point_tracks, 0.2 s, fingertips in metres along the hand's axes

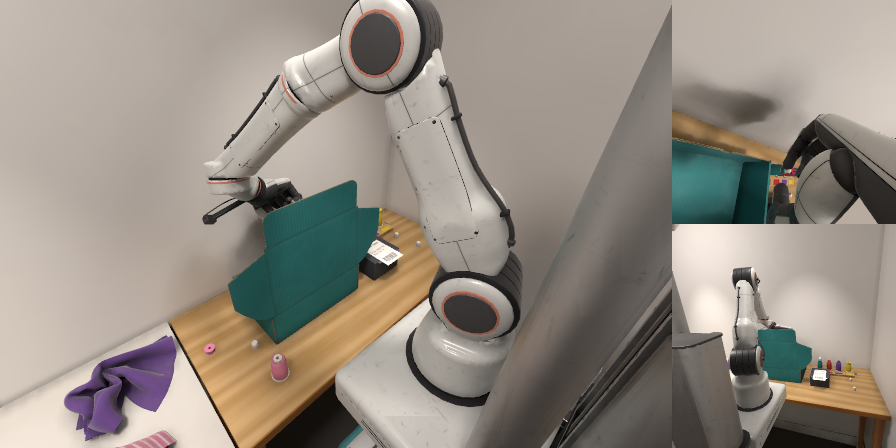R -124 12 877, 55 66 52, -18 -51 84, 12, tips 24 43 155, 25 91 157, 9 61 105, -14 57 94, -30 55 85. Base. Camera 675, -1 -85 -53
0: (264.6, 198.2, 0.815)
1: (292.6, 230.0, 0.863)
2: (291.9, 224.3, 0.890)
3 thumb: (0.024, 0.043, 0.155)
4 index: (0.025, 0.091, 0.157)
5 middle: (0.009, 0.061, 0.105)
6 ring: (-0.014, 0.057, 0.094)
7 little: (-0.030, 0.055, 0.085)
base: (0.000, 0.000, 0.000)

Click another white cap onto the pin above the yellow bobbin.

0: (246.9, 210.3, 0.786)
1: (277.9, 241.5, 0.836)
2: (277.3, 235.3, 0.862)
3 thumb: (0.024, 0.042, 0.155)
4 index: (0.024, 0.091, 0.157)
5 middle: (0.009, 0.062, 0.104)
7 little: (-0.031, 0.055, 0.084)
